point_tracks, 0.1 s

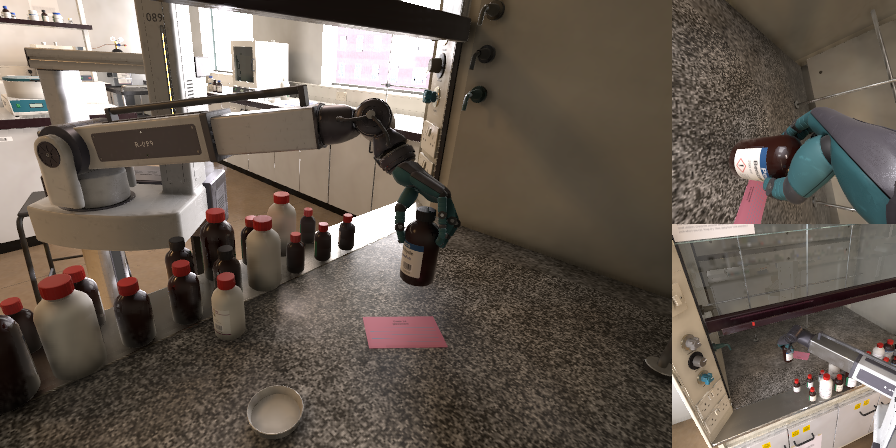R 157 25 656, -13 99 -2, 98 12 -13, 54, tips 15 12 123, 22 82 123, 4 81 123, -13 74 120, -28 75 108. Camera 410, 5 -91 -41
0: (429.9, 171.5, 0.658)
1: (401.0, 234.3, 0.661)
2: (442.8, 239.7, 0.651)
3: (0.015, 0.012, 0.123)
4: (0.022, 0.082, 0.123)
5: (0.004, 0.081, 0.123)
6: (-0.013, 0.074, 0.120)
7: (-0.028, 0.075, 0.108)

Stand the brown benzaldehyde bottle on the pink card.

0: (437.0, 181.4, 0.619)
1: (403.2, 245.2, 0.631)
2: (437.2, 254.0, 0.608)
3: (0.015, 0.035, 0.117)
4: (0.021, 0.060, 0.120)
5: (0.005, 0.075, 0.122)
6: (-0.013, 0.072, 0.119)
7: (-0.027, 0.076, 0.107)
